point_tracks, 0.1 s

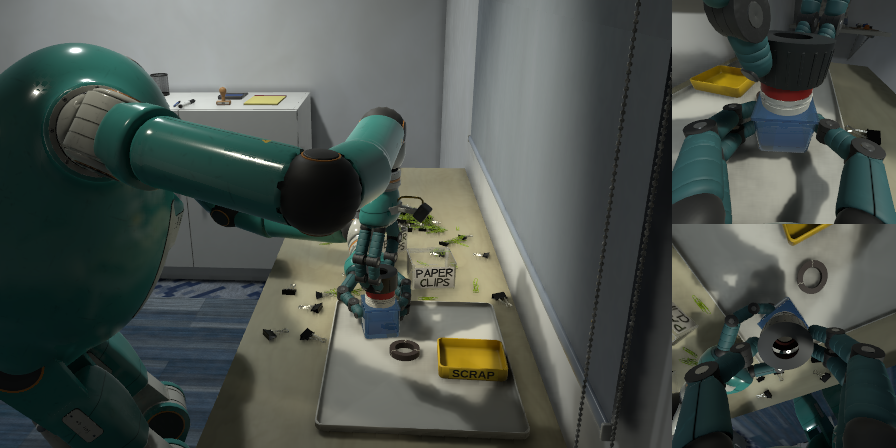R 73 80 1057, 2 94 34, -47 31 -83, 50, tips 0 -34 145, 12 34 146, -12 34 147. L 73 143 1092, 11 58 -81, -99 5 -10, 51, tips 0 35 145, 12 -33 146, -12 -33 146. Base. Camera 558, -2 -94 -35
0: (380.3, 202.0, 1.016)
1: (388.3, 264.1, 1.086)
2: (370.5, 280.2, 1.028)
3: (0.000, -0.034, 0.145)
4: (0.012, 0.034, 0.146)
5: (-0.012, 0.034, 0.147)
10: (367.2, 263.3, 1.189)
11: (357.2, 309.4, 1.088)
12: (399.0, 306.8, 1.096)
13: (0.000, 0.035, 0.145)
14: (0.012, -0.033, 0.146)
15: (-0.012, -0.033, 0.146)
base: (0.000, 0.000, 0.000)

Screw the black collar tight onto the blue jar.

0: (380.9, 202.8, 1.015)
1: (386.9, 266.6, 1.079)
2: (373.0, 279.1, 1.034)
3: (0.000, -0.015, 0.140)
4: (0.012, 0.018, 0.143)
5: (-0.012, 0.018, 0.143)
10: (367.2, 263.3, 1.189)
11: (361.5, 309.1, 1.089)
12: (394.7, 307.0, 1.095)
13: (0.000, -0.001, 0.131)
14: (0.012, -0.005, 0.138)
15: (-0.012, -0.005, 0.138)
